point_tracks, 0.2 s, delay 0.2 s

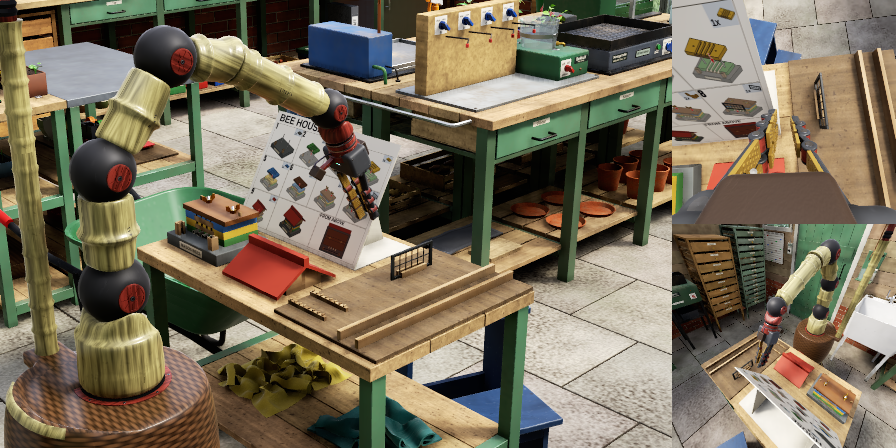R 70 -33 2270, 31 73 61, 64 31 -70, 21. Base. Camera 952, -1 -93 -37
0: (350.2, 166.4, 2.196)
1: (360.4, 205.1, 2.284)
2: (372.6, 210.7, 2.255)
base: (0.000, 0.000, 0.000)

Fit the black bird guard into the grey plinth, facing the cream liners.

0: (401.6, 173.6, 2.199)
1: (400.5, 220.4, 2.268)
2: (413.8, 225.4, 2.240)
